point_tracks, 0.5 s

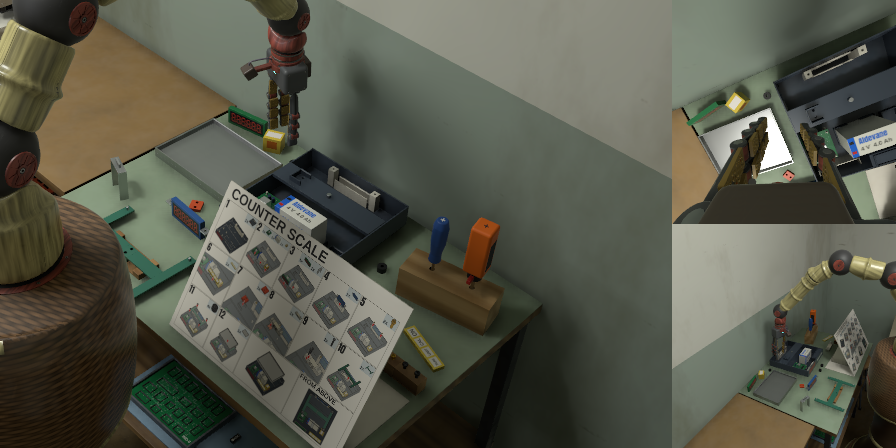R -105 -200 2054, -5 70 71, 45 65 -61, 52. Base. Camera 1367, 8 -75 -66
0: (285.6, 80.2, 1.969)
1: (277.2, 116.5, 2.076)
2: (292.0, 137.2, 2.032)
base: (0.000, 0.000, 0.000)

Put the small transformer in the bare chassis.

0: (274.8, 74.7, 2.072)
1: (260.7, 112.1, 2.171)
2: (290.2, 122.5, 2.153)
